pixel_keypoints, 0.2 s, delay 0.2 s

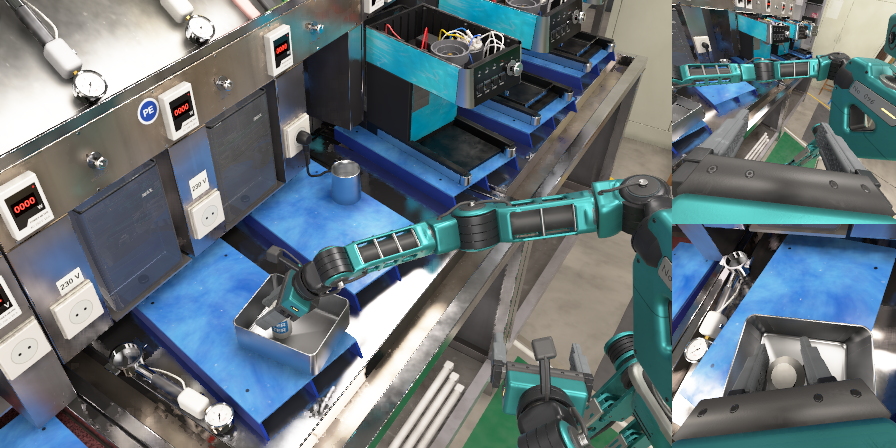R -139 181 1280, -65 50 58, 16 -66 74, 45. L 283 179 888, 20 -37 91, 98 12 -17, 94. Camera 1893, -4 -75 -66

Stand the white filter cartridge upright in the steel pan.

R467594502427654498436612505 L706766500
